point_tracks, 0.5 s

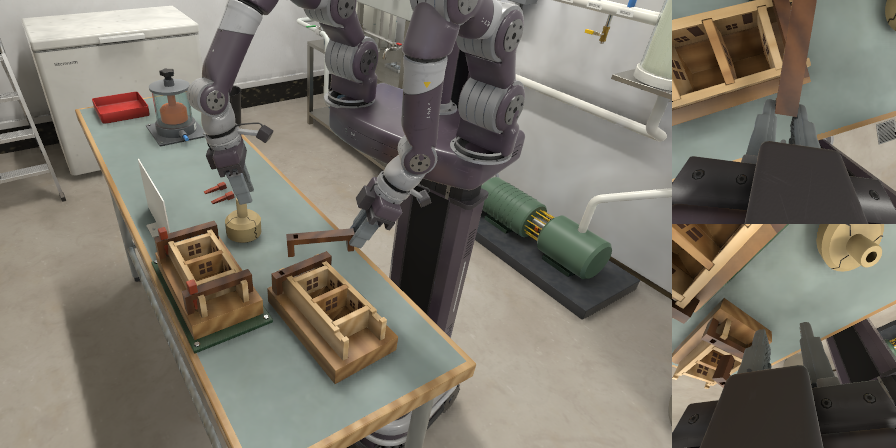R -197 -68 1088, 21 78 58, -6 -59 81, 34. L 43 26 1033, -47 70 54, -13 -66 74, 19. Base. Camera 782, 3 -81 -58
0: (225.7, 143.3, 1.018)
1: (243.3, 198.4, 1.066)
2: (245.4, 185.1, 1.109)
10: (386.3, 193.4, 0.968)
11: (354.1, 229.4, 1.047)
12: (357.1, 242.2, 1.018)
base: (0.000, 0.000, 0.000)

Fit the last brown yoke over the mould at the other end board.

0: (225.7, 143.3, 1.017)
1: (243.3, 198.4, 1.066)
2: (245.4, 185.1, 1.109)
10: (422.6, 222.6, 0.894)
11: (382.1, 265.8, 0.952)
12: (390.6, 276.6, 0.934)
